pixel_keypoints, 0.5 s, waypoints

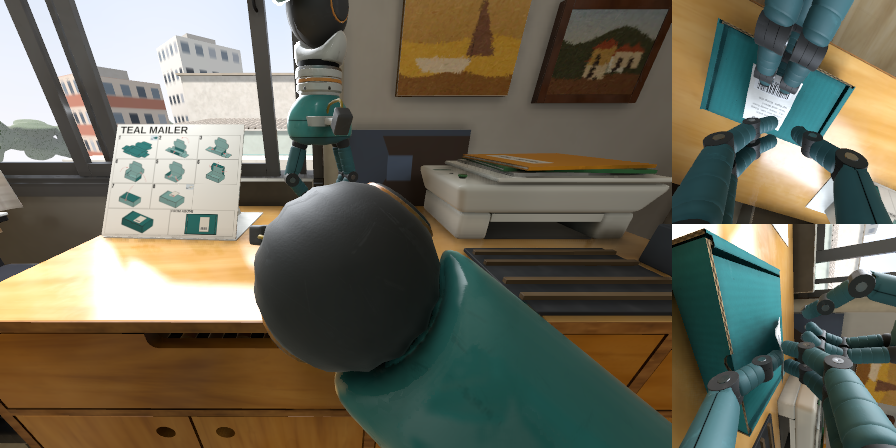R 6 7 331, 1 -5 100, -1 -100 -5, 0, tips 0 -9 145, 12 4 146, -12 5 146. L -22 -36 369, 0 91 41, -94 14 -32, 14, tips 0 16 146, 12 -14 146, -12 -15 146. Base. Head 0 23. Camera 228, 0 -92 -39

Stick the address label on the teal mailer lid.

R505507549503534521503514534t500507497i500495498m500495498 L504385537493501528514496537t500500500i500500500m500500500 B500500500 E500499
